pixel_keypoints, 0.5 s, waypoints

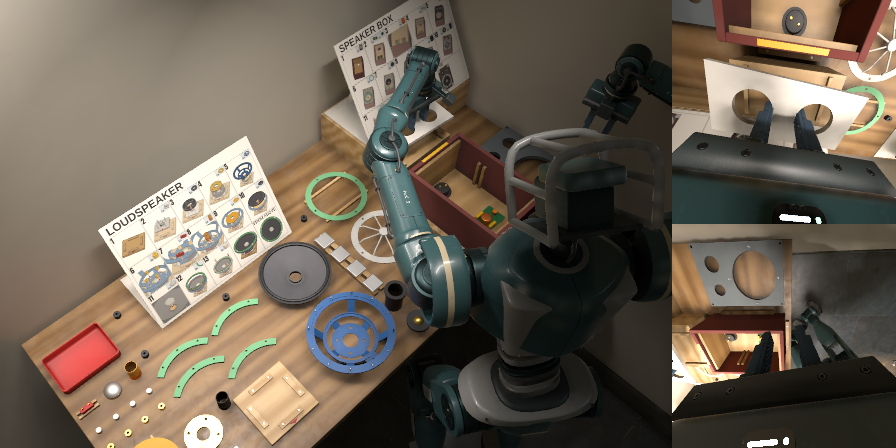R 619 -223 1543, -8 59 80, 82 50 -29, 32. L 216 -273 1722, 2 57 82, -79 51 -34, 29. Base. Camera 1430, 0 -59 -81

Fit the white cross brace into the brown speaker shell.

R757289524715335509732351522 L594293477592344484600341474 B500500500
